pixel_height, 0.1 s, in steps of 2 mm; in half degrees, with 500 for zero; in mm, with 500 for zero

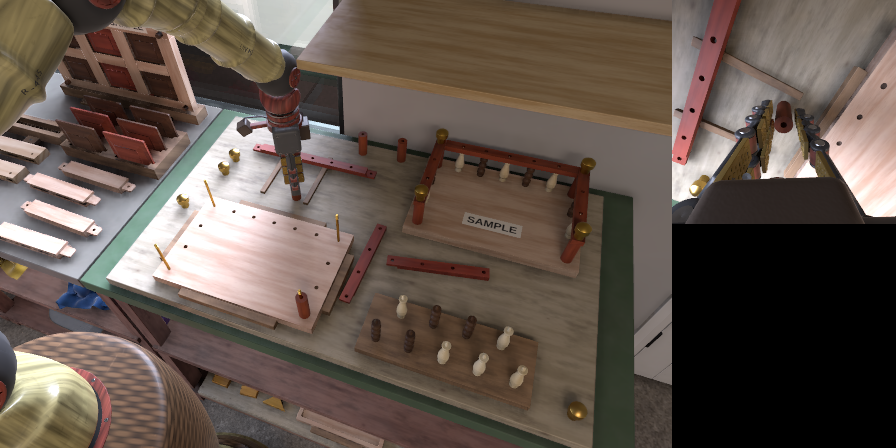R -129 746 735, 0 100 0, 15 0 -99, 27. Camera 1623, -4 77 63, 100 5 0

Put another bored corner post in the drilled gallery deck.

R293181438500500500482
